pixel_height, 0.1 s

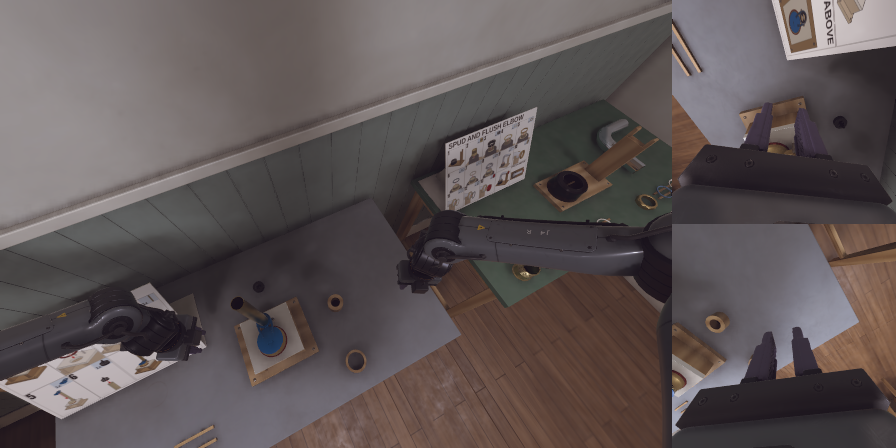R 200 742 207, -1 100 1, 100 1 -3, 24. L -363 772 63, 0 100 0, 0 0 100, 32. Base. Head 0 62. Camera 960, 0 88 47, 100 0 0

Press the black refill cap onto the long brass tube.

R408283219 L197339190 B500500500
